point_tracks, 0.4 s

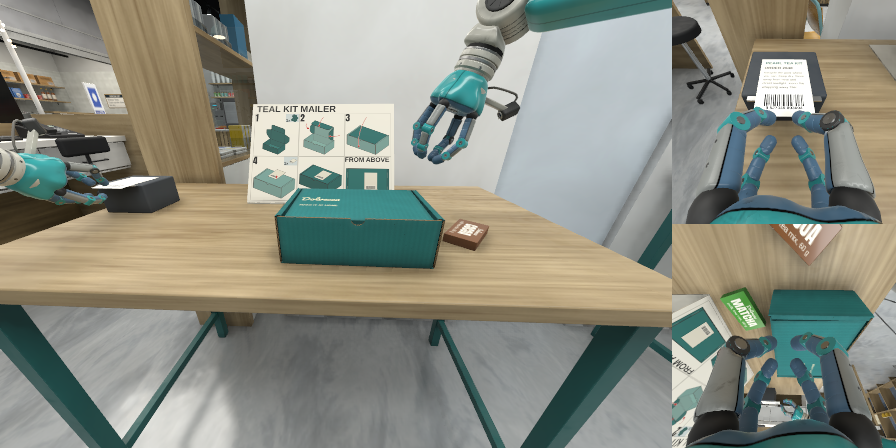R 170 -130 412, -35 83 44, -71 7 -70, 25, tips 0 -20 123, 19 0 123, 0 19 123, -19 0 123. L -537 -78 497, 4 10 99, 72 -69 4, 30, tips 0 21 123, 21 0 123, 0 -22 123, -22 0 123. Base. Head -4 24. Camera 212, 0 -91 -41
0: (467.4, 80.0, 0.359)
1: (432.6, 154.1, 0.428)
2: (422.1, 150.2, 0.396)
3: (0.000, -0.020, 0.123)
4: (0.019, 0.000, 0.123)
5: (0.000, 0.019, 0.123)
6: (-0.019, 0.000, 0.123)
10: (14.0, 169.7, 0.378)
11: (101.7, 180.3, 0.498)
12: (84.5, 195.7, 0.496)
13: (0.000, 0.021, 0.123)
14: (0.021, 0.000, 0.123)
15: (0.000, -0.022, 0.123)
16: (-0.022, 0.000, 0.123)
base: (0.000, 0.000, 0.000)
head: (-0.073, 0.420)

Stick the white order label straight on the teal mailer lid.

0: (467.3, 80.0, 0.360)
1: (432.6, 154.1, 0.428)
2: (422.1, 150.3, 0.396)
3: (0.000, -0.020, 0.122)
4: (0.020, 0.000, 0.123)
5: (0.000, 0.020, 0.123)
6: (-0.020, 0.000, 0.123)
10: (34.3, 167.8, 0.403)
11: (113.2, 178.5, 0.523)
12: (97.1, 193.0, 0.521)
14: (0.022, 0.000, 0.123)
15: (0.000, -0.021, 0.123)
